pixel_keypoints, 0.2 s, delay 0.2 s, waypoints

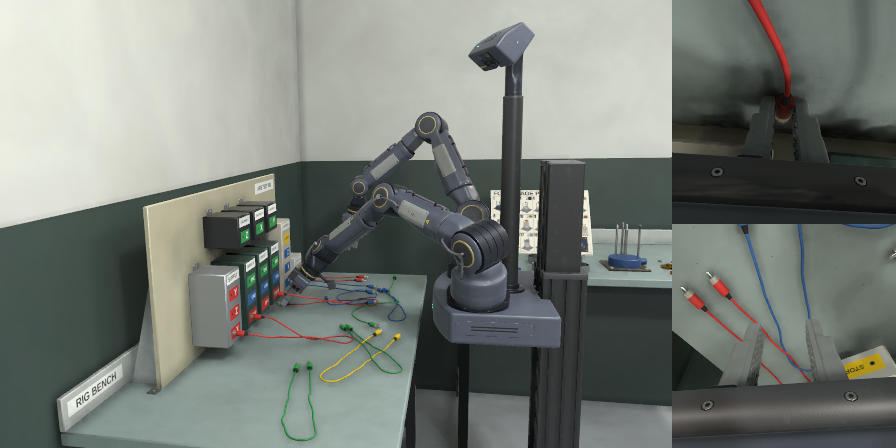R 54 78 2033, -15 95 28, -59 14 -79, 34. L -169 257 1870, -61 76 22, -13 17 -98, 14. Base. Camera 574, -2 -99 -16

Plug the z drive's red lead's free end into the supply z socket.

R519483500518529500510533500 L470574500448615504450613497 B500500500
